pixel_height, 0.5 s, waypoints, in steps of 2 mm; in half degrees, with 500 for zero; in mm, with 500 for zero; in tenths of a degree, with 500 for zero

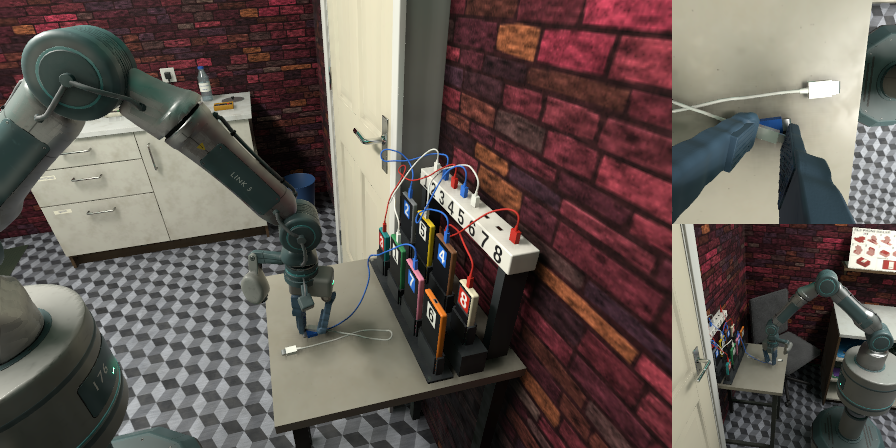R -101 600 576, -6 100 0, -99 -6 12, 26. Base. Camera 1360, -3 52 85, 100 6 0

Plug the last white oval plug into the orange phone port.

R305321384500509500515 B500500500
